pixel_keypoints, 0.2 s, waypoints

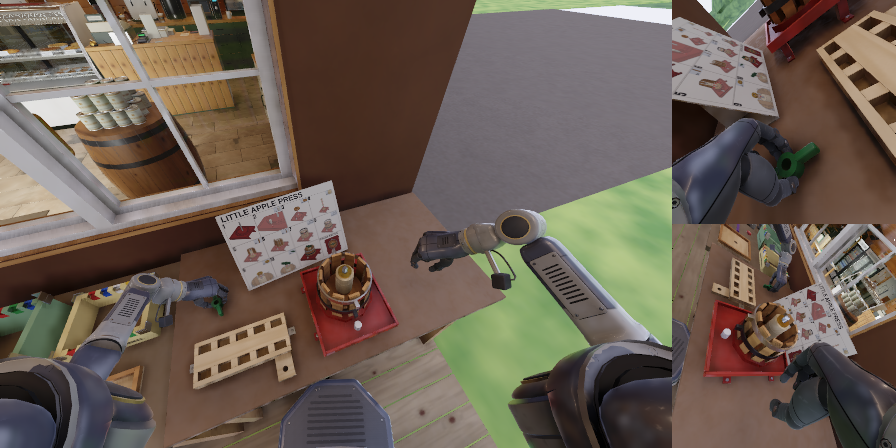R 236 114 599, 2 57 82, -97 -18 15, 14, tips 15 26 124, 15 67 125, 7 43 74, -10 40 66, -22 39 60. L -422 276 792, -1 65 76, -84 41 -36, 25, tips 15 -26 124, 24 -67 125, 6 -64 125, -10 -40 62, -21 -39 55. Base. Camera 801, 0 -65 -76

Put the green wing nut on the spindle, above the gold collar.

R604529500593564500580560500t500500500i500500500m500501500r500500499l500500500 L365592499376618503385611496t501485496i499508498m500506498r499499496l500499496 B500500500
